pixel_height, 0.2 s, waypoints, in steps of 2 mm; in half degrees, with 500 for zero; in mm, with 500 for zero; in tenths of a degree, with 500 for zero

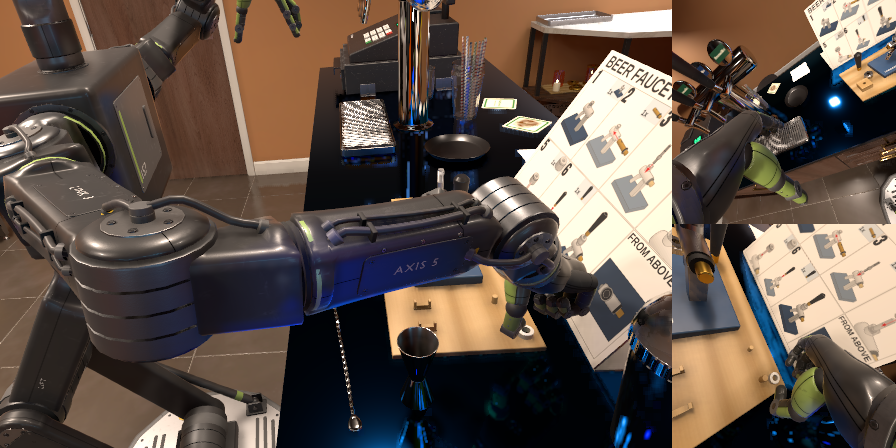R 207 422 423, 0 100 0, 79 0 61, 19, tips 17 24 106, 17 71 107, 6 44 74, -10 40 66, -22 39 60. L -152 156 999, 0 100 0, -99 0 -14, 96, tips 15 12 123, 21 -106 124, 4 -106 125, -13 -107 122, -28 -104 102. Base. Camera 1406, -4 53 85, 100 8 0

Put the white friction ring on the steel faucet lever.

R527328484501501500499t500501500i500500500m500500500r500500499l501499500 L266033625500500500500m500500500 B500500500
